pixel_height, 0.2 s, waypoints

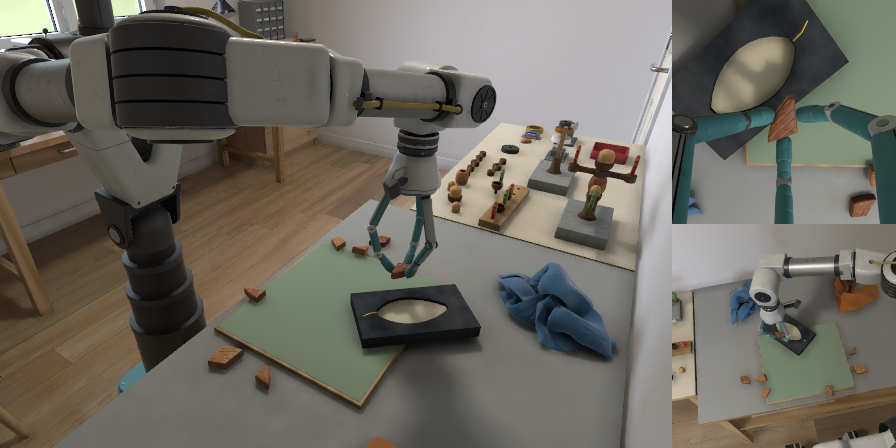R 115 434 609, -3 100 -5, -48 3 88, 22, tips 0 -16 200, 16 10 200, -15 9 199. Camera 515, 0 50 87, 100 0 0

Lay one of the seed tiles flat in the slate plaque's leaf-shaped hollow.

R399275080497544499485t500503499i497498499m503498499
